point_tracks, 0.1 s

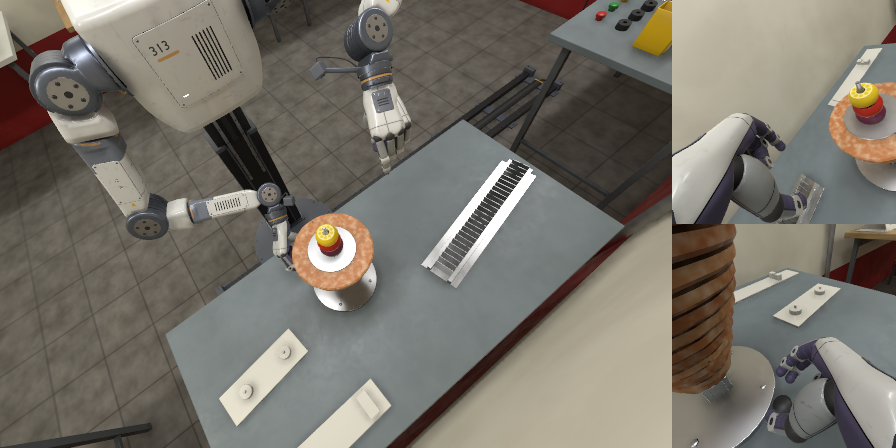R -93 106 932, 70 54 47, -40 84 -37, 42, tips 15 19 124, 24 76 126, 6 75 126, -10 40 66, -21 39 59. L 95 -141 639, 17 58 80, -19 -78 60, 39, tips 15 -10 124, 15 -83 125, 7 -44 74, -10 -41 66, -21 -39 60. Base. Camera 1634, -15 -46 -87
0: (273.9, 237.3, 0.875)
1: (309.2, 248.7, 0.943)
2: (300.5, 266.3, 0.920)
3: (0.015, 0.019, 0.124)
4: (0.024, 0.076, 0.126)
5: (0.006, 0.075, 0.126)
6: (-0.010, 0.040, 0.066)
7: (-0.021, 0.039, 0.059)
10: (376.8, 106.0, 0.543)
11: (376.5, 147.7, 0.657)
12: (384.2, 165.6, 0.622)
13: (0.015, -0.010, 0.124)
14: (0.015, -0.083, 0.125)
15: (0.007, -0.044, 0.074)
16: (-0.010, -0.041, 0.066)
17: (-0.021, -0.039, 0.060)
base: (0.000, 0.000, 0.000)

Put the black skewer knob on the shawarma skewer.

0: (274.3, 238.0, 0.878)
1: (309.4, 249.3, 0.946)
2: (300.8, 267.0, 0.923)
4: (0.024, 0.075, 0.126)
7: (-0.021, 0.038, 0.059)
10: (376.8, 106.0, 0.543)
11: (376.4, 147.6, 0.657)
12: (384.2, 165.5, 0.622)
17: (-0.021, -0.039, 0.059)
